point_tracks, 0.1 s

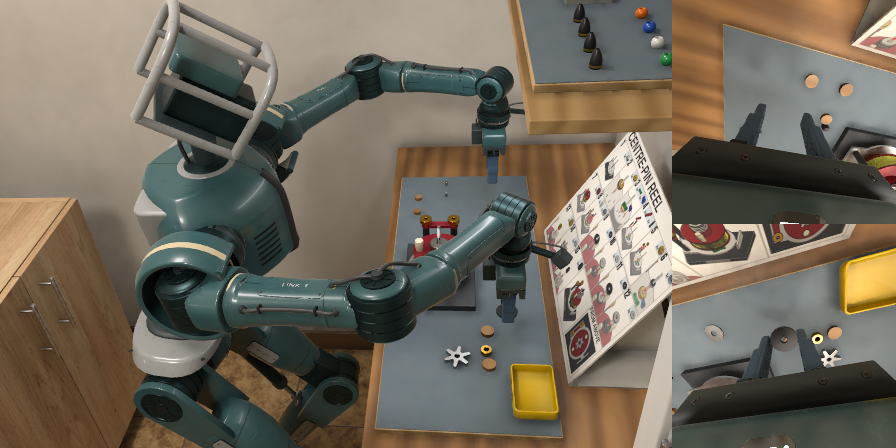R 307 149 1239, 11 79 61, -14 62 -77, 35. L 345 -118 1535, 10 80 60, -13 61 -79, 50. Base. Camera 976, -11 -79 -60
0: (509.2, 255.3, 1.166)
1: (505.8, 295.3, 1.261)
2: (507.4, 317.3, 1.218)
10: (492.5, 122.0, 1.463)
11: (491.4, 178.4, 1.508)
12: (489.9, 161.3, 1.562)
base: (0.000, 0.000, 0.000)

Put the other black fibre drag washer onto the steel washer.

0: (494.2, 228.7, 1.174)
1: (491.8, 272.4, 1.264)
2: (492.7, 289.6, 1.229)
10: (492.4, 121.9, 1.464)
11: (491.4, 178.4, 1.508)
12: (489.9, 161.3, 1.563)
